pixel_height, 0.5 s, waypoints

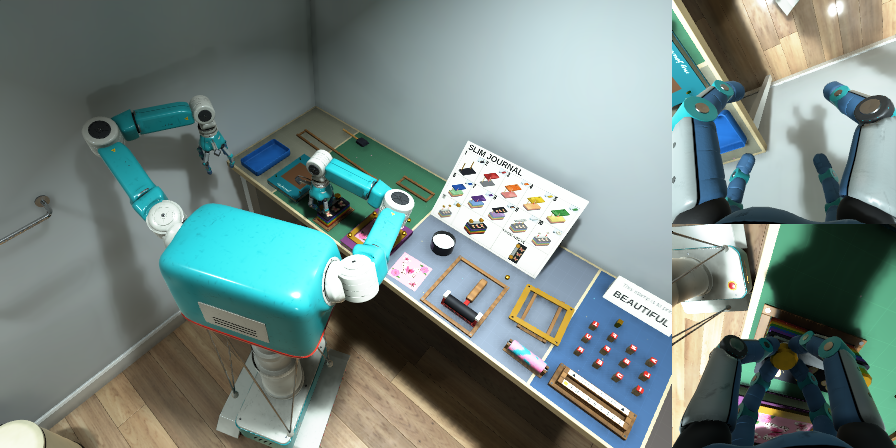R -57 1129 1000, 1 100 0, 92 -1 38, 17, tips 0 -15 122, 15 0 122, 0 15 122, -15 0 121. L -422 986 1090, 0 100 -1, -33 -1 -94, 93, tips 0 53 123, 53 0 124, 0 -53 123, -54 0 123. Base. Camera 1194, 0 77 63, 100 1 0

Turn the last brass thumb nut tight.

R321207064500575501509t500495500i505500501m500505500r495500500 L217160208500500500499t500500500i500500500m500500500
